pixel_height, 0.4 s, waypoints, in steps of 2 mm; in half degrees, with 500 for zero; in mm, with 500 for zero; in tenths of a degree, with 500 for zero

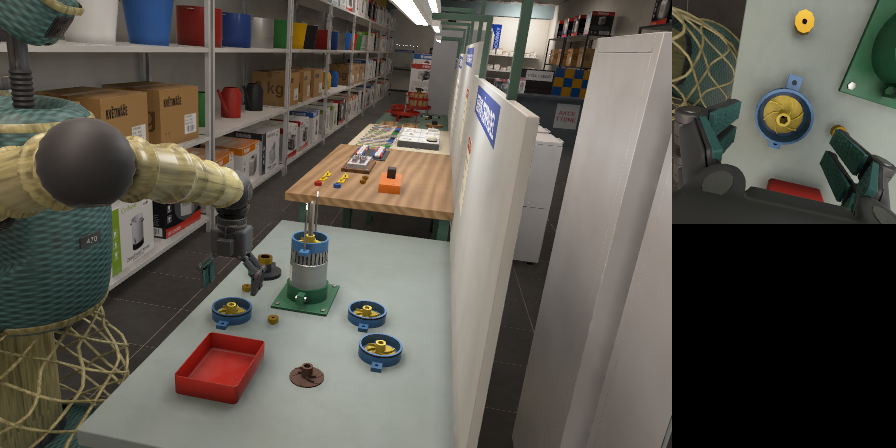R -202 543 1112, 1 100 0, 98 -1 -20, 106. Base. Camera 1359, 2 32 95, 100 -7 0

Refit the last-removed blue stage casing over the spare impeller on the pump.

R231306382501499501495 B500500500
